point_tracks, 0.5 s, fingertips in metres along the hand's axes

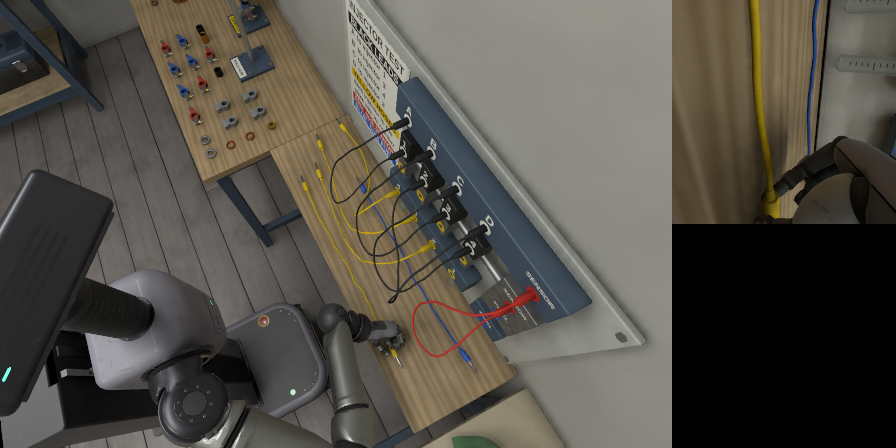R 141 308 956, 37 82 43, 89 -44 9, 9, tips 12 24 104, 13 55 105, 6 37 62, -8 34 55. Base. Camera 1819, -8 -38 -92
0: (376.4, 312.6, 0.904)
1: (386.8, 350.6, 0.955)
2: (397.3, 344.9, 0.957)
3 thumb: (0.012, 0.024, 0.104)
4 index: (0.013, 0.055, 0.105)
5 middle: (0.006, 0.037, 0.062)
6 ring: (-0.008, 0.034, 0.055)
base: (0.000, 0.000, 0.000)

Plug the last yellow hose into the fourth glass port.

0: (376.8, 313.4, 0.906)
1: (388.5, 350.5, 0.957)
2: (395.6, 346.7, 0.959)
3 thumb: (0.015, 0.040, 0.099)
4 index: (0.016, 0.039, 0.099)
5 middle: (0.006, 0.037, 0.057)
6 ring: (-0.008, 0.034, 0.051)
